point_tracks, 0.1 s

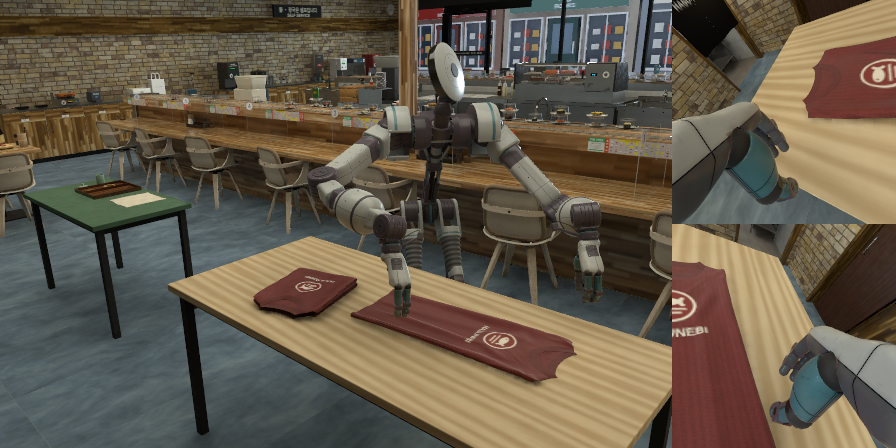R 205 259 1795, 3 90 44, 3 44 -90, 47, tips 21 25 153, 30 91 154, 5 92 155. L 805 221 1840, 3 90 43, -3 -43 90, 46, tips 21 -25 153, 30 -91 155, 6 -92 155. Base. Camera 909, -4 -95 -30
0: (400.1, 271.9, 1.742)
1: (398.1, 298.6, 1.824)
2: (400.9, 310.5, 1.765)
3: (0.021, 0.025, 0.153)
4: (0.030, 0.091, 0.154)
5: (0.005, 0.092, 0.155)
10: (588.2, 258.9, 1.788)
11: (578.1, 285.6, 1.870)
12: (586.7, 296.7, 1.810)
13: (0.021, -0.025, 0.153)
14: (0.030, -0.091, 0.155)
15: (0.006, -0.092, 0.155)
base: (0.000, 0.000, 0.000)

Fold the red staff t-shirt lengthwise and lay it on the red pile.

0: (400.4, 272.0, 1.742)
1: (398.3, 298.7, 1.824)
2: (401.2, 310.6, 1.764)
3: (0.021, 0.024, 0.153)
4: (0.030, 0.091, 0.155)
10: (588.5, 259.0, 1.788)
11: (578.4, 285.8, 1.870)
12: (586.9, 296.8, 1.810)
13: (0.021, -0.024, 0.153)
15: (0.005, -0.092, 0.155)
base: (-0.007, -0.022, 0.034)
